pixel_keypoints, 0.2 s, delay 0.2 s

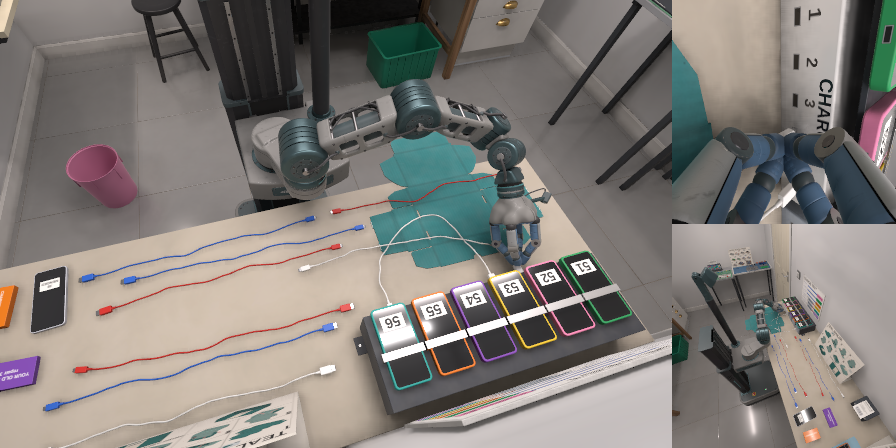R 456 85 895, 20 96 20, -54 27 -80, 0, tips 0 -9 158, 9 0 158, 0 9 158, -10 0 158. Base. Camera 1668, 2 -50 -86

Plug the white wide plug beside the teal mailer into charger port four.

R676487494683554493681558493t500530478i458500464m500458463r542500463 B500500500
